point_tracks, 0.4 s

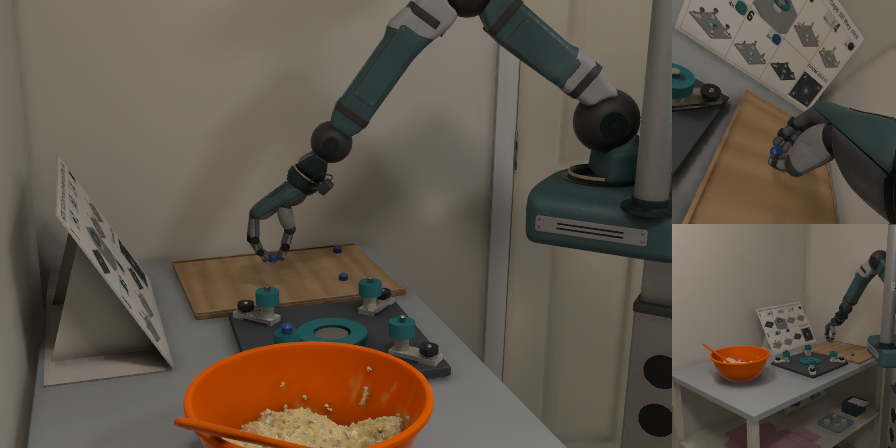R -119 55 1650, 2 96 28, -100 1 4, 12, tips 15 32 124, 24 59 125, 7 58 125. Base. Camera 606, 0 -96 -28
0: (269.0, 190.0, 1.616)
1: (279.8, 252.4, 1.650)
2: (262.9, 252.5, 1.651)
3: (0.015, 0.032, 0.124)
4: (0.024, 0.059, 0.125)
5: (0.007, 0.058, 0.125)
base: (0.000, 0.000, 0.000)

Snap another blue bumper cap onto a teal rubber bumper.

0: (265.8, 188.1, 1.537)
1: (274.0, 253.5, 1.572)
2: (262.7, 254.0, 1.570)
3: (0.016, 0.038, 0.123)
4: (0.023, 0.057, 0.125)
5: (0.007, 0.055, 0.124)
